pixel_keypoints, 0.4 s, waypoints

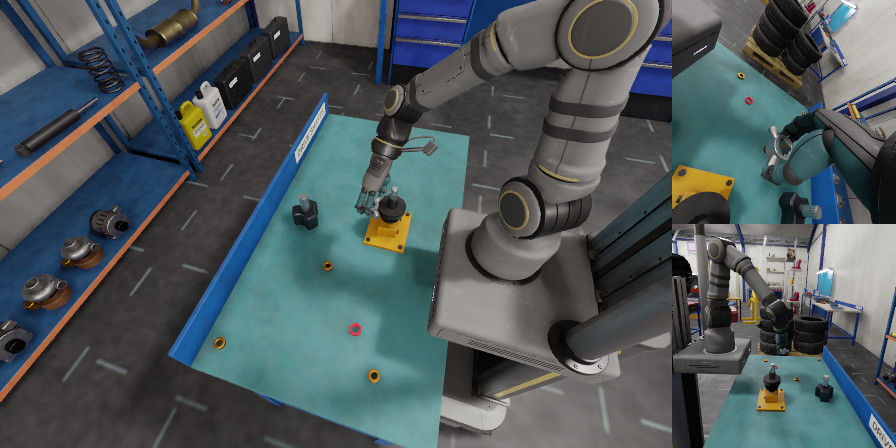R 87 -48 704, 6 56 82, -62 67 -41, 42, tips 13 12 104, 18 67 105, 3 68 105. Base. Camera 747, -4 -59 -81

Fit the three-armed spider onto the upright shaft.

R567373557566426541553441553t502521496i499486498m501493499 B500500500
